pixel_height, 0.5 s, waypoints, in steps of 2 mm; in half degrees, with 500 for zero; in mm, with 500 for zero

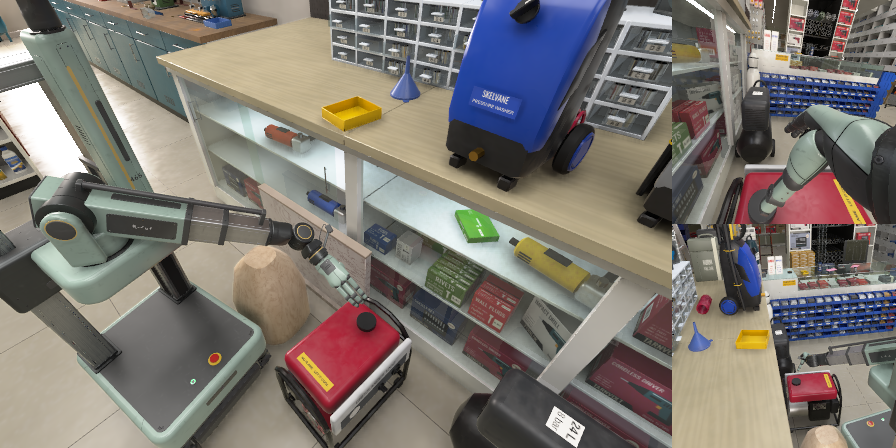R 20 858 657, 53 85 1, 39 -22 -89, 96, tips 15 -12 123, 21 106 124, 4 106 125, -13 107 122. Camera 1437, -3 67 74, 100 4 0

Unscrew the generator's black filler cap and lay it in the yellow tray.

R354296263t500500500i500500500m500500500r500500500
